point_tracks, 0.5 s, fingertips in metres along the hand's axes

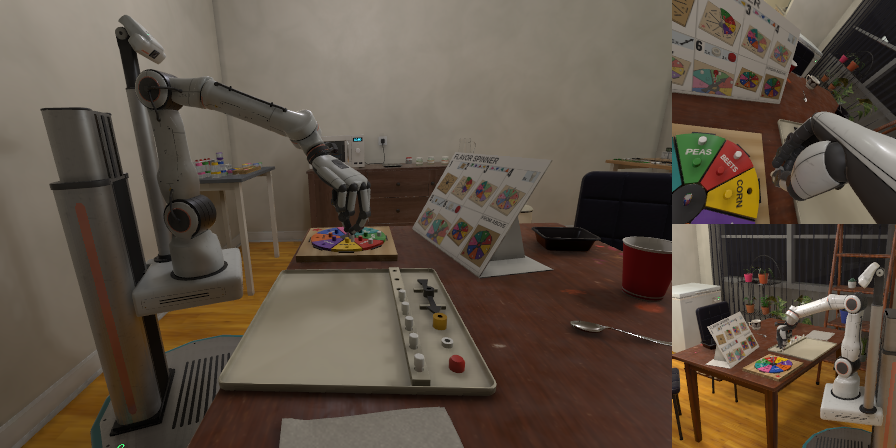R 41 5 864, 5 97 25, 79 11 -60, 2, tips 22 55 176, 34 77 178, 8 79 178, -14 61 79, -31 60 72. Base. Camera 336, -4 -96 -26
0: (348.5, 180.1, 0.834)
1: (346.9, 224.2, 0.871)
2: (353.6, 225.2, 0.858)
3 thumb: (0.022, 0.055, 0.176)
4 index: (0.034, 0.077, 0.178)
5 middle: (0.008, 0.079, 0.178)
6 ring: (-0.014, 0.061, 0.079)
7 little: (-0.031, 0.060, 0.072)
base: (0.000, 0.000, 0.000)

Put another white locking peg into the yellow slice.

0: (342.7, 185.5, 0.876)
1: (341.2, 227.4, 0.912)
2: (347.2, 228.2, 0.902)
3 thumb: (0.021, 0.064, 0.174)
4 index: (0.033, 0.074, 0.177)
5 middle: (0.008, 0.072, 0.175)
